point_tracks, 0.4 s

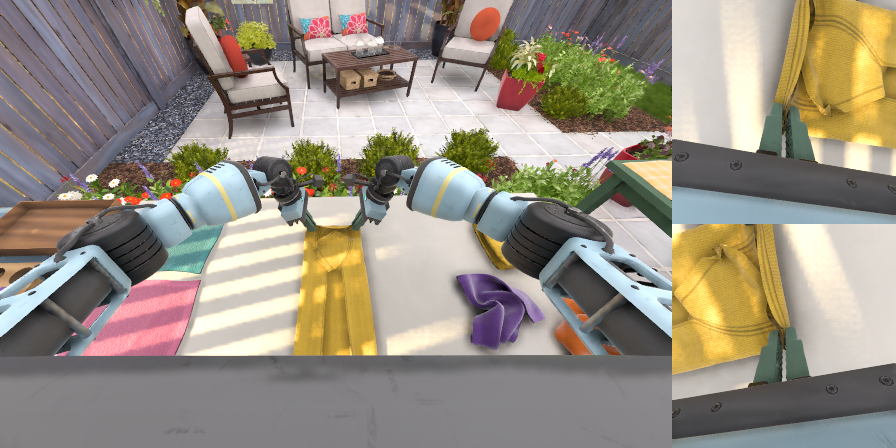R 61 2 685, -38 62 69, -2 -75 66, 6. L -73 6 684, 37 62 69, 0 75 -67, 6. Base. Head 0 52. Camera 1363, 0 -62 -78
0: (375.2, 195.8, 0.602)
1: (355.6, 227.1, 0.676)
2: (354.9, 220.5, 0.693)
10: (290.3, 197.0, 0.601)
11: (310.4, 228.2, 0.675)
12: (311.0, 221.7, 0.692)
base: (0.000, 0.000, 0.000)
head: (-0.001, 0.899)

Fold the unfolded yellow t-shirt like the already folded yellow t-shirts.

0: (379.3, 194.8, 0.550)
1: (357.4, 227.1, 0.629)
2: (356.8, 221.2, 0.642)
10: (286.0, 196.2, 0.549)
11: (308.4, 229.3, 0.626)
12: (309.1, 221.5, 0.644)
head: (0.001, 0.898)
